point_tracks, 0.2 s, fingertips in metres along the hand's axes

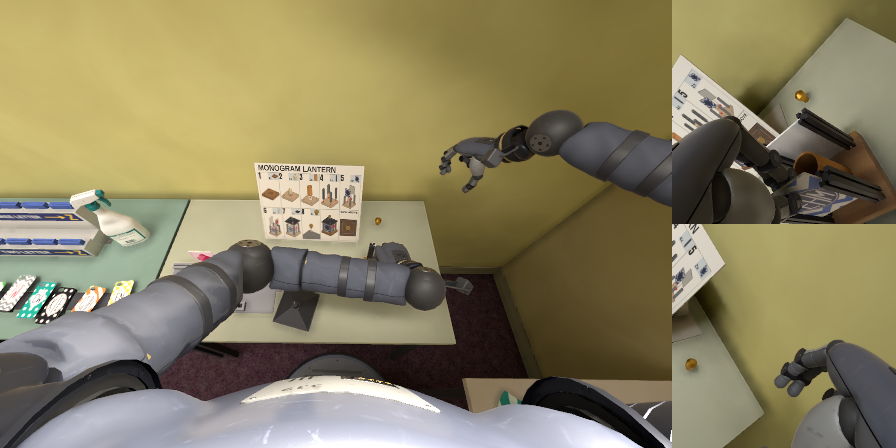R 299 -114 633, 0 55 84, -47 -74 49, 55, tips 15 12 124, 24 82 126, 7 82 125, -10 40 66, -21 39 59. L 131 118 661, -19 49 85, -2 87 -50, 0, tips 15 -39 124, 24 -50 126, 6 -52 125, -10 -43 56, -22 -41 51. Base. Camera 757, 0 -55 -84
0: (477.7, 137.0, 0.533)
1: (465.9, 187.2, 0.615)
2: (444.9, 167.6, 0.652)
3 thumb: (0.015, 0.012, 0.124)
4 index: (0.024, 0.082, 0.126)
5 middle: (0.007, 0.082, 0.125)
6 ring: (-0.010, 0.040, 0.066)
7 little: (-0.021, 0.039, 0.059)
10: (405.0, 249.8, 0.559)
11: (385.8, 271.9, 0.656)
12: (385.2, 264.6, 0.666)
13 thumb: (0.015, -0.039, 0.124)
14 index: (0.024, -0.050, 0.126)
15 middle: (0.006, -0.052, 0.125)
16 ring: (-0.010, -0.043, 0.056)
17 little: (-0.022, -0.041, 0.051)
base: (0.000, 0.000, 0.000)

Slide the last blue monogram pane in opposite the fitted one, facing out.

0: (477.7, 136.8, 0.533)
1: (466.0, 187.1, 0.615)
2: (444.9, 167.4, 0.651)
5 middle: (0.007, 0.081, 0.125)
7 little: (-0.022, 0.039, 0.059)
10: (402.8, 254.3, 0.576)
11: (384.5, 275.0, 0.674)
12: (384.0, 267.8, 0.684)
13 thumb: (0.018, -0.053, 0.119)
14 index: (0.022, -0.045, 0.124)
15 middle: (0.005, -0.046, 0.122)
16 ring: (-0.010, -0.043, 0.055)
17 little: (-0.021, -0.041, 0.051)
